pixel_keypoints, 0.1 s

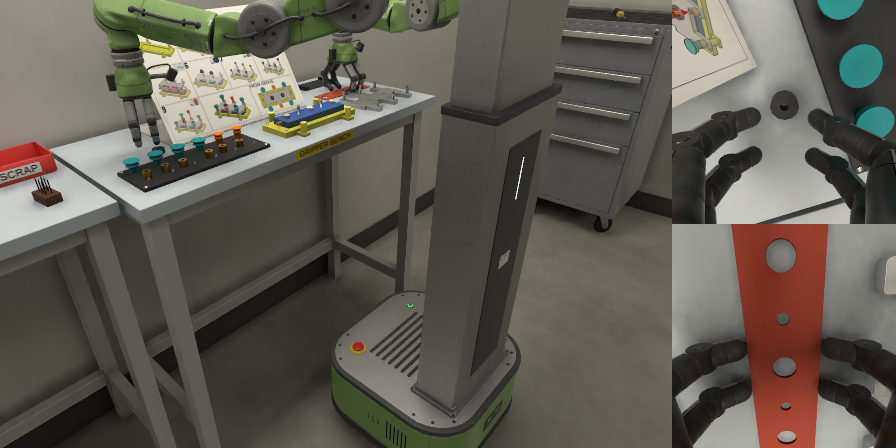R 23 -417 1484, 2 86 51, 72 34 -60, 52, tips 18 -34 134, 18 34 134, -18 34 134, -18 -34 133. L -416 -195 1034, 2 86 51, 37 47 -80, 37, tips 18 26 147, 18 -27 147, -18 -26 147, -18 27 147. Base. Camera 1258, -2 -86 -51

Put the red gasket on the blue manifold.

R506244501499301499514305502t500505498i500494498m500494498r500506498 L298284501311372503310362498i500500500m500500500r500500500 B500500500
